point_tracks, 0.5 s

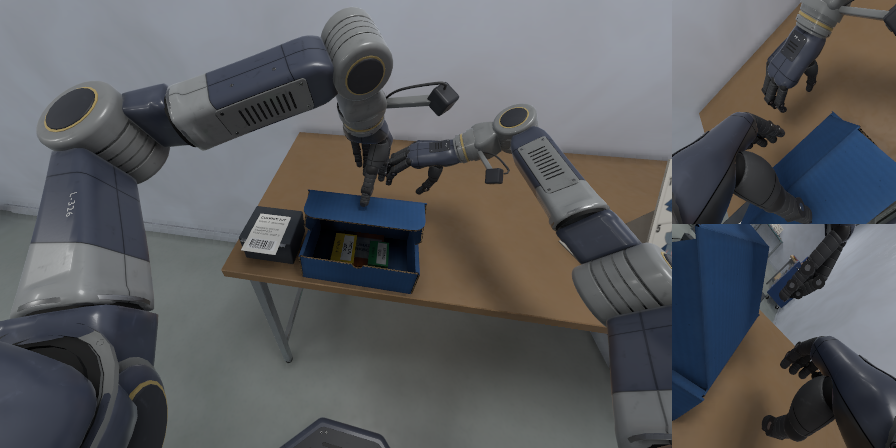R 167 -95 630, -27 49 83, -94 -31 -12, 64, tips 15 7 124, 21 86 125, 4 86 125, -13 87 122, -27 89 109. L 69 -72 488, -3 82 57, -35 53 -77, 93, tips 15 8 124, 21 -101 126, 4 -100 126, -13 -101 121, -28 -101 104. Base. Head 13 45. Camera 1308, 0 -70 -71
0: (432.8, 147.2, 0.531)
1: (419.9, 189.4, 0.635)
2: (388.2, 177.9, 0.625)
3: (0.015, 0.007, 0.124)
4: (0.021, 0.086, 0.125)
5: (0.004, 0.086, 0.125)
6: (-0.013, 0.087, 0.122)
7: (-0.027, 0.089, 0.109)
10: (380.0, 117.6, 0.419)
11: (363.6, 198.7, 0.445)
12: (378.4, 173.3, 0.532)
13: (0.015, 0.008, 0.124)
14: (0.021, -0.101, 0.126)
15: (0.004, -0.100, 0.126)
16: (-0.013, -0.101, 0.121)
17: (-0.028, -0.101, 0.104)
base: (0.000, 0.000, 0.000)
head: (0.234, 0.792)

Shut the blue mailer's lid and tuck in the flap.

0: (432.7, 147.0, 0.531)
1: (419.7, 189.2, 0.635)
2: (388.1, 177.7, 0.625)
3: (0.015, 0.008, 0.124)
10: (389.6, 121.8, 0.420)
11: (376.6, 203.5, 0.433)
12: (381.0, 180.0, 0.529)
15: (0.004, -0.101, 0.126)
16: (-0.012, -0.101, 0.121)
17: (-0.027, -0.101, 0.104)
head: (0.232, 0.792)
